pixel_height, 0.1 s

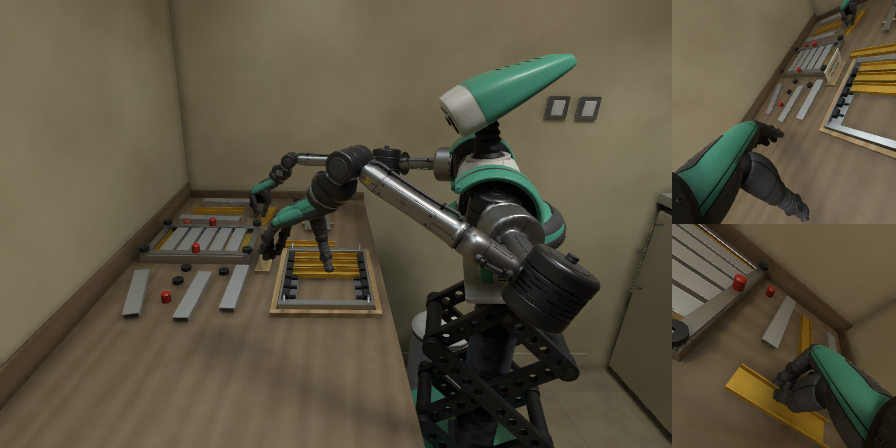R -254 555 1442, 0 100 -1, -100 0 9, 0, tips 15 38 125, 24 53 126, 6 53 126, -10 40 66, -21 39 59. L -55 359 708, 1 100 -1, 86 -1 -51, 96, tips 15 12 123, 21 -106 124, 4 -106 125, -13 -107 122, -28 -104 102. Base. Camera 573, 1 38 93, 100 -3 0

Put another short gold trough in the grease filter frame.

R260212018t501512495i499495497m500495496r500500497l500500498 L300257214 B500500500
